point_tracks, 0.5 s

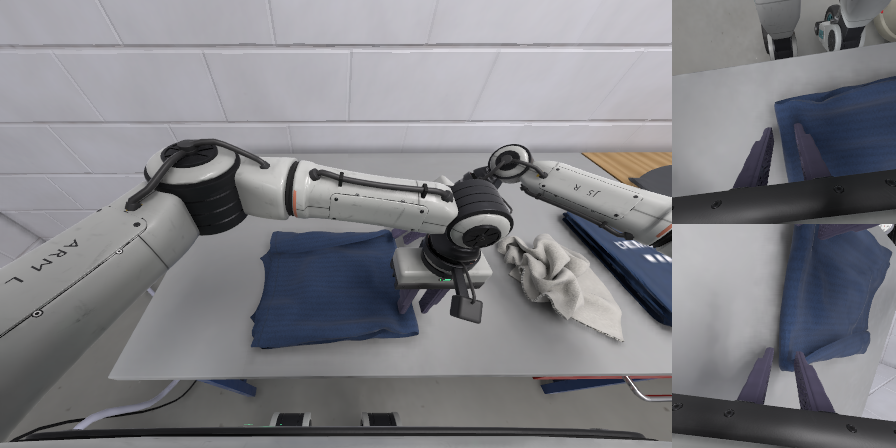R 169 29 567, -59 54 60, -80 -40 -44, 32. L 153 162 445, 0 67 74, -100 1 -1, 32. Base. Head 0 48. Camera 1288, 0 -67 -74
0: (443.6, 207.1, 0.495)
1: (408.5, 238.4, 0.579)
2: (394.7, 230.7, 0.556)
10: (431.8, 274.4, 0.356)
11: (399.1, 304.6, 0.445)
12: (425.3, 304.4, 0.445)
base: (0.000, 0.000, 0.000)
head: (-0.001, 0.839)

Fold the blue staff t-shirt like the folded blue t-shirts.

0: (469.1, 181.8, 0.430)
1: (437.5, 224.2, 0.522)
2: (414.7, 214.4, 0.507)
10: (418.1, 246.1, 0.310)
11: (381.4, 284.5, 0.401)
12: (417.8, 287.2, 0.397)
